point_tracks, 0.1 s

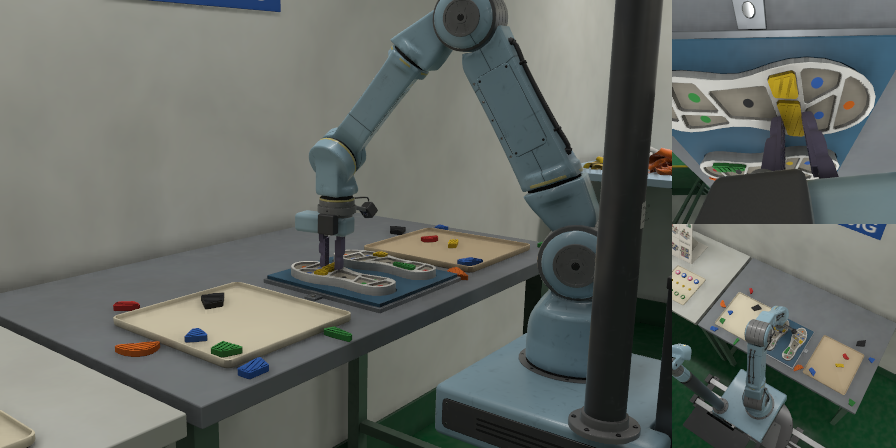R 0 69 1334, -1 98 21, -88 -11 47, 18. Base. Camera 382, 0 -98 -20
0: (336.0, 196.1, 1.309)
1: (344.5, 262.5, 1.325)
2: (326.0, 259.7, 1.343)
base: (0.000, 0.000, 0.000)

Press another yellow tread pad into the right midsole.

0: (336.1, 196.1, 1.309)
1: (348.7, 263.0, 1.321)
2: (323.0, 259.2, 1.346)
